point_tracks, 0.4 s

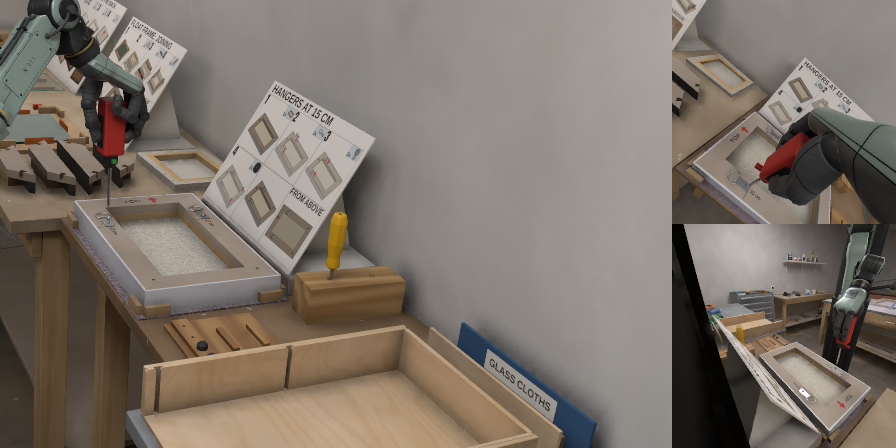R -425 -173 1857, -12 93 35, 81 -11 57, 35, tips 19 27 149, 31 81 150, 8 81 150, -14 52 68. Camera 783, 12 -93 -36
0: (113.4, 69.2, 1.815)
1: (97.1, 132.4, 1.841)
2: (124.7, 130.7, 1.873)
3: (0.019, 0.027, 0.149)
4: (0.031, 0.081, 0.150)
5: (0.008, 0.081, 0.150)
6: (-0.014, 0.052, 0.068)

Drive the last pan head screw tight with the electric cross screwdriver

0: (112.7, 77.2, 1.821)
1: (101.0, 139.9, 1.852)
2: (120.7, 138.4, 1.875)
3: (0.022, 0.069, 0.134)
4: (0.027, 0.060, 0.143)
5: (0.007, 0.061, 0.142)
